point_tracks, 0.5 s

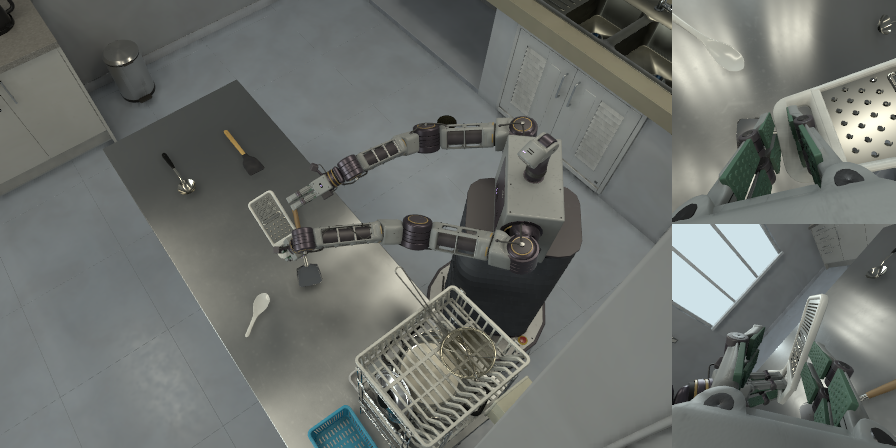R -143 -82 2001, -84 49 24, 19 -15 97, 60. L -169 105 2060, -27 23 94, -50 -86 6, 20. Camera 2026, -5 -52 -85
0: (323.1, 183.2, 1.972)
1: (292.1, 201.4, 1.963)
2: (298.0, 198.9, 2.040)
10: (295.7, 245.3, 1.948)
11: (286.3, 246.7, 2.061)
12: (291.7, 256.1, 2.059)

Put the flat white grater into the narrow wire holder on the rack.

0: (317.8, 189.0, 2.021)
1: (288.7, 207.1, 2.021)
2: (293.0, 204.8, 2.079)
10: (295.7, 245.3, 1.948)
11: (287.6, 249.0, 2.060)
12: (290.3, 253.7, 2.059)
